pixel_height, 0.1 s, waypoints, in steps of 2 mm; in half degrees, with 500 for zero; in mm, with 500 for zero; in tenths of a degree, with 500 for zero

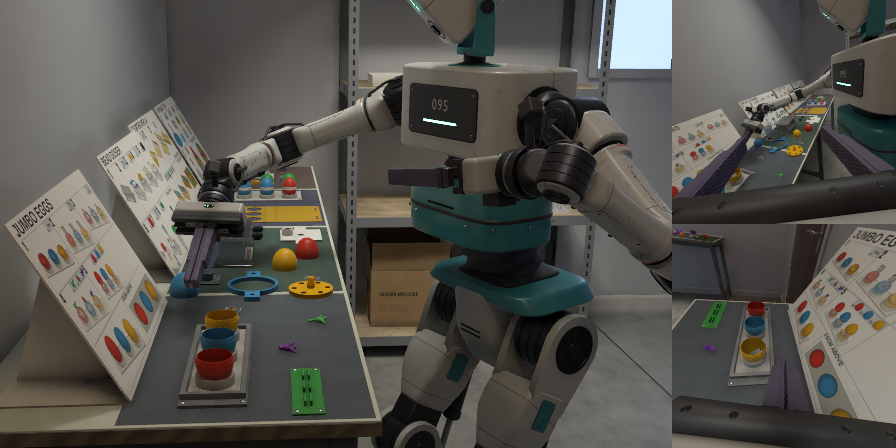R -248 433 1324, -11 57 -82, -99 0 13, 1. L 148 215 1184, -54 15 83, 84 0 54, 128. Base. Camera 1325, 0 24 97, 100 -1 0

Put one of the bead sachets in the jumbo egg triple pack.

R198280446500496501499 L432171555500500500500 B500500500
